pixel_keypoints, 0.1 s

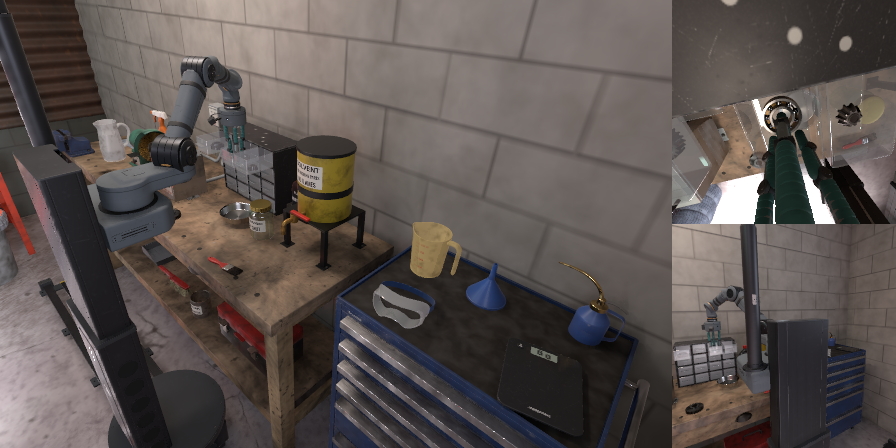R -413 -283 1594, -4 86 51, 97 15 -17, 35. Base. Camera 841, 4 -86 -51

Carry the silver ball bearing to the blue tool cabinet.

R398357501395399502407401502
